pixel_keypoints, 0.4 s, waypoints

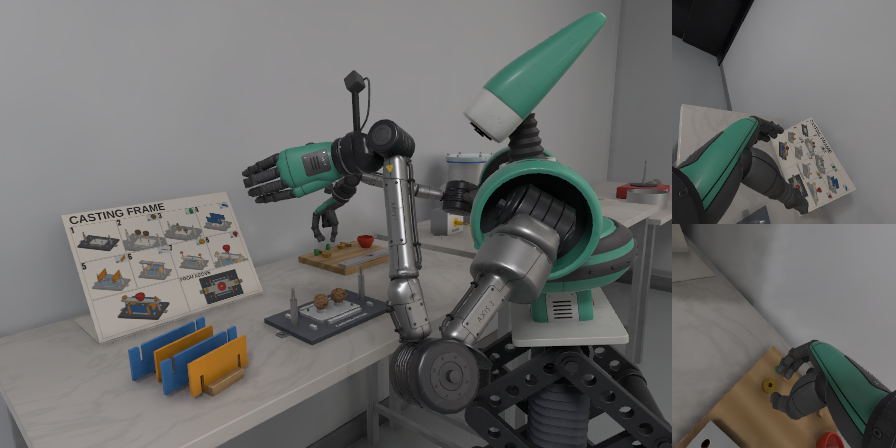R -29 43 1540, 8 98 19, -82 -4 57, 28, tips 15 25 124, 24 69 125, 6 69 125, -10 40 66, -22 39 60. L -96 -96 843, -43 5 90, 87 -27 42, 96, tips 15 12 123, 21 -106 124, 4 -106 125, -13 -107 122, -28 -104 102. Base. Camera 455, -4 -98 -21

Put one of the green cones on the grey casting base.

R489465567497518566484516570t500500500i500500499m501500500r500500499l500500500 L470398500 B500500500
